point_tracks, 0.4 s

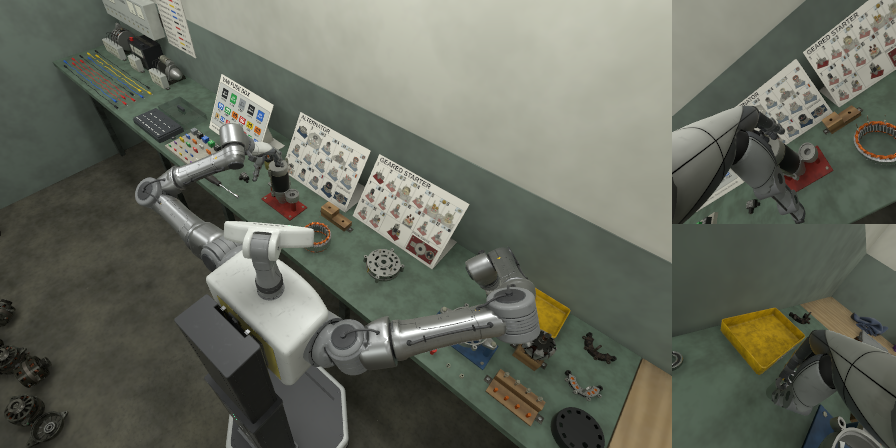R 564 276 1332, 2 58 81, 93 29 -23, 7, tips 16 34 134, 17 67 135, 7 48 68, -11 46 60. L -255 -199 1424, -1 65 76, -66 56 -50, 104, tips 9 10 133, 25 -112 135, 6 -113 135, -11 -113 131. Base. Camera 1254, 2 -65 -76
0: (506.4, 285.9, 1.235)
1: (490.7, 299.8, 1.335)
2: (498.7, 302.4, 1.329)
3: (0.016, 0.034, 0.134)
4: (0.017, 0.067, 0.135)
5: (0.007, 0.048, 0.068)
6: (-0.011, 0.046, 0.060)
10: (263.3, 144.5, 1.333)
11: (254.9, 178.5, 1.393)
12: (279.5, 162.4, 1.454)
13: (0.009, 0.010, 0.133)
14: (0.025, -0.112, 0.135)
15: (0.006, -0.113, 0.135)
16: (-0.011, -0.113, 0.131)
base: (0.000, 0.000, 0.000)

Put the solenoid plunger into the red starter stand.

0: (501.9, 266.4, 1.189)
1: (486.3, 282.9, 1.288)
2: (492.3, 284.0, 1.285)
3: (0.017, 0.048, 0.130)
4: (0.019, 0.053, 0.131)
5: (0.007, 0.049, 0.068)
6: (-0.011, 0.045, 0.061)
10: (263.1, 144.5, 1.333)
11: (254.7, 178.5, 1.393)
12: (279.3, 162.4, 1.454)
